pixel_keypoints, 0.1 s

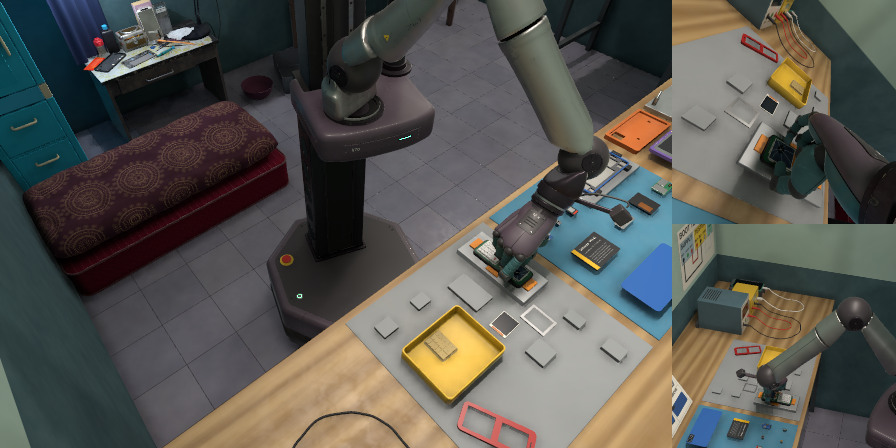R 335 88 874, 2 65 76, -78 48 -40, 17, tips 17 24 107, 19 68 108, 7 45 63, -10 41 57, -22 41 51. Base. Camera 1550, -2 -65 -76

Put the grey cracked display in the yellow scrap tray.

R696500482680559479673569486t500515494i502484492m500500500r500500500l500501499 B500500500
